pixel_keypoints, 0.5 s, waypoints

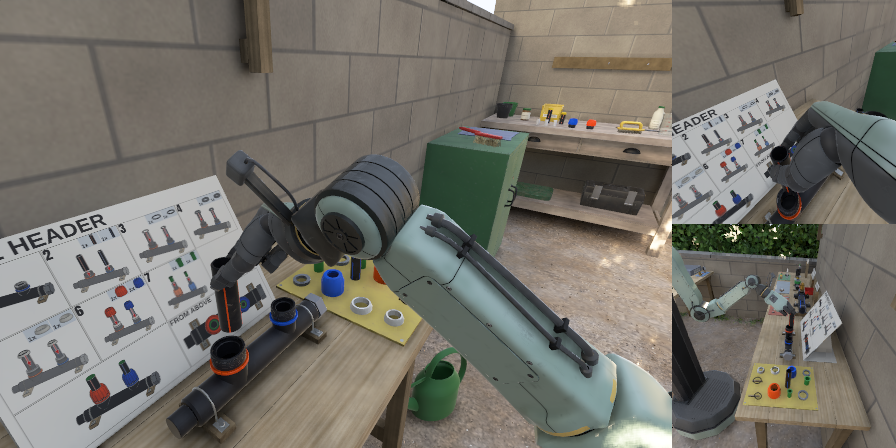R -148 61 471, -72 62 32, 4 -43 90, 14, tips 19 33 148, 21 77 150, 8 54 76, -14 52 68. Base. Camera 475, 2 -90 -43

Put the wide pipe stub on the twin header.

R447527489385613503390599476t501516496i502485496m500500500r500500500 B500500500
